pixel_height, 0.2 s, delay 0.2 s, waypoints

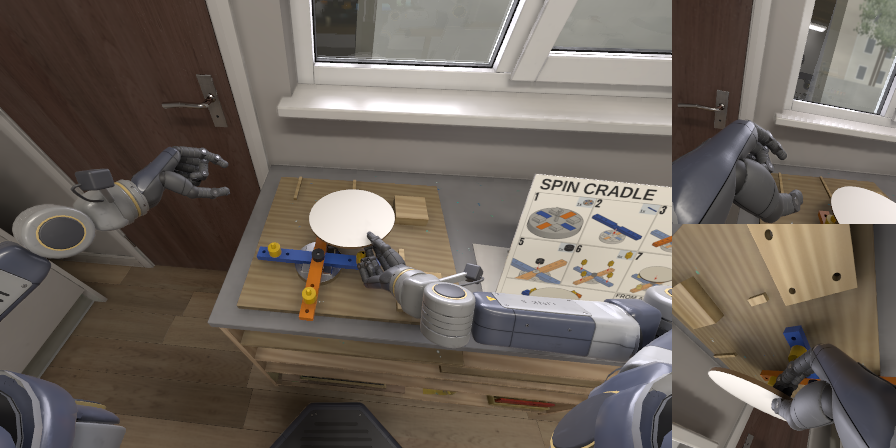R 76 459 344, -41 -7 91, -5 100 5, 1, tips 15 38 124, 23 54 125, 7 54 124, -10 43 56, -22 42 51. L -216 325 392, 77 53 36, 18 36 -92, 27, tips 15 -18 124, 15 -76 126, 6 -44 74, -10 -40 66, -22 -40 59. Base. Head 0 50. Camera 604, 0 76 65, 100 0 0

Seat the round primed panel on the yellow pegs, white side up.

R345261124502475502499t504529486i498489495m498489495r500500500l500500500 L220175280500501500499t500500500i500499500m500500499r500500500l500500500 B500499500 E501500
